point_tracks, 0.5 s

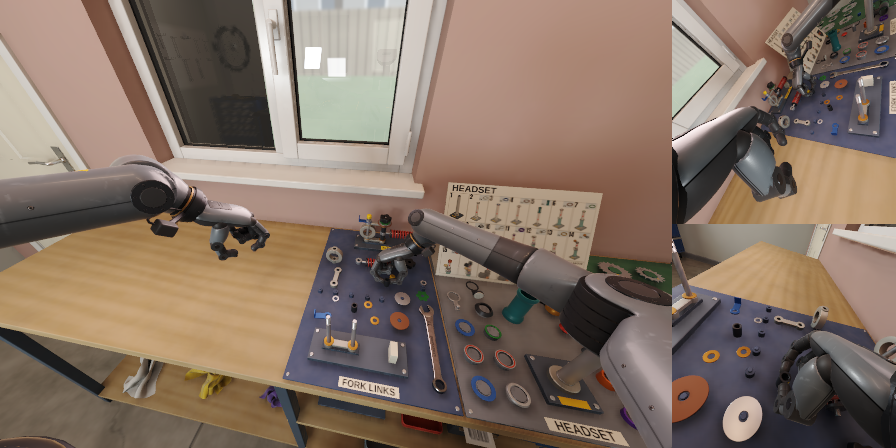R 155 180 690, -7 96 27, -90 -18 40, 4, tips 17 31 107, 25 58 109, 6 44 67, -13 41 59. L -200 61 494, 1 81 58, -79 37 -50, 13, tips 17 -25 108, 26 -67 109, 6 -44 75, -13 -40 67. Base. Camera 568, 0 -81 -58
0: (390.6, 245.3, 0.657)
1: (389.1, 282.7, 0.685)
2: (381.4, 280.5, 0.695)
3: (0.017, 0.031, 0.107)
4: (0.025, 0.058, 0.109)
5: (0.006, 0.044, 0.067)
6: (-0.013, 0.041, 0.059)
10: (228.4, 203.8, 0.424)
11: (236.5, 254.1, 0.485)
12: (251.4, 247.7, 0.502)
13: (0.017, -0.025, 0.108)
14: (0.026, -0.067, 0.109)
15: (0.006, -0.044, 0.075)
16: (-0.013, -0.040, 0.067)
base: (0.000, 0.000, 0.000)

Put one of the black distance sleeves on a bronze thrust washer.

0: (388.3, 236.3, 0.565)
1: (383.6, 279.6, 0.594)
2: (376.7, 276.9, 0.604)
3: (0.018, 0.035, 0.106)
4: (0.025, 0.054, 0.107)
5: (0.006, 0.045, 0.064)
6: (-0.013, 0.042, 0.058)
10: (228.2, 203.9, 0.423)
11: (236.2, 254.2, 0.485)
12: (251.2, 247.7, 0.501)
